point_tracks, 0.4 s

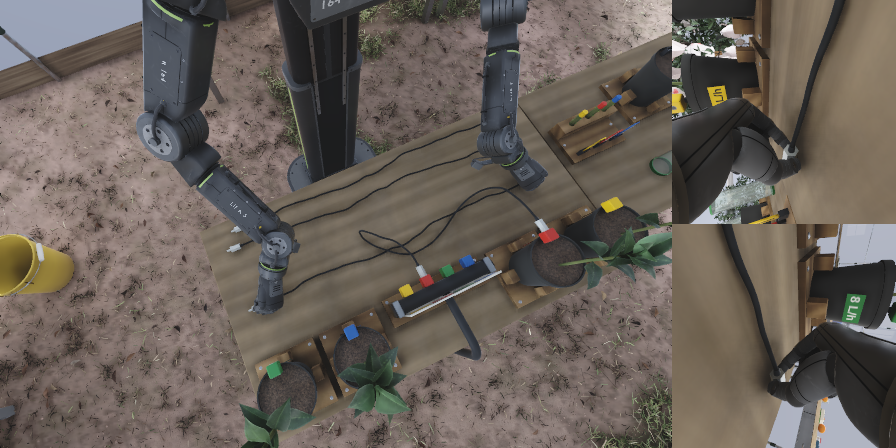R -188 202 776, -63 48 61, 41 87 -26, 3, tips 13 29 104, 13 52 105, 5 37 56, -8 34 51, -18 33 46. L 534 -124 856, 65 -10 75, -43 -86 26, 4, tips 13 -27 104, 13 -51 105, 6 -37 56, -8 -34 51, -18 -33 46. Base. Camera 809, -2 -28 -96
0: (285.1, 287.2, 0.703)
1: (257.9, 299.8, 0.779)
2: (261.1, 308.5, 0.773)
3: (0.013, 0.029, 0.104)
4: (0.013, 0.052, 0.105)
5: (0.005, 0.037, 0.056)
6: (-0.008, 0.034, 0.051)
7: (-0.018, 0.033, 0.046)
10: (520.0, 177.5, 0.766)
11: (526.5, 174.5, 0.859)
12: (531.7, 181.7, 0.853)
13: (0.013, -0.027, 0.104)
14: (0.013, -0.051, 0.105)
15: (0.006, -0.037, 0.056)
16: (-0.008, -0.034, 0.051)
17: (-0.018, -0.033, 0.046)
base: (0.000, 0.000, 0.000)

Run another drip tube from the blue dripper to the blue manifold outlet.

0: (282.6, 284.7, 0.680)
1: (255.0, 300.3, 0.754)
2: (258.3, 307.9, 0.749)
3: (0.013, 0.036, 0.102)
4: (0.014, 0.044, 0.103)
5: (0.005, 0.037, 0.054)
6: (-0.008, 0.034, 0.049)
7: (-0.018, 0.033, 0.044)
10: (526.8, 171.2, 0.736)
11: (534.0, 169.8, 0.827)
12: (538.2, 176.1, 0.822)
13: (0.013, -0.035, 0.102)
14: (0.015, -0.044, 0.103)
15: (0.006, -0.038, 0.053)
16: (-0.008, -0.035, 0.048)
17: (-0.018, -0.034, 0.044)
